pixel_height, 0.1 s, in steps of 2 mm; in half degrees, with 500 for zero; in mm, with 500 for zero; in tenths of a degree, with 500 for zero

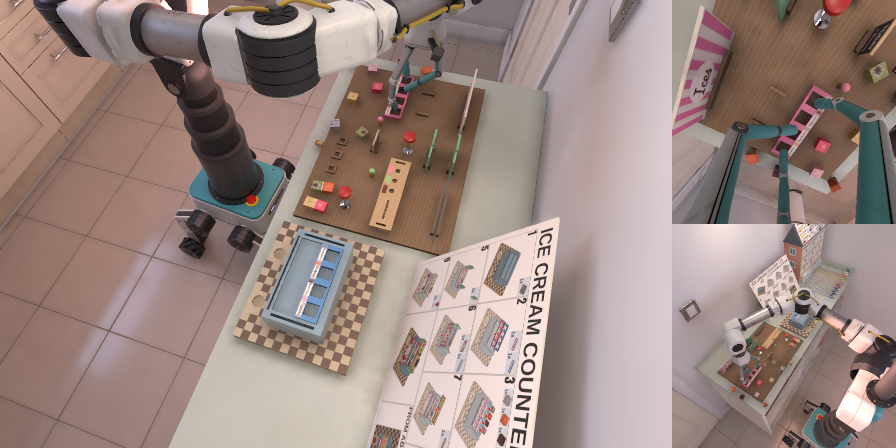R 153 715 731, 0 100 0, -95 0 32, 76, tips 0 17 189, 50 29 199, -50 29 199. Base. Camera 1615, -3 88 48, 100 4 0

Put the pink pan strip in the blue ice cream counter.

R412093447500499500501t500500500i500500500m500500500
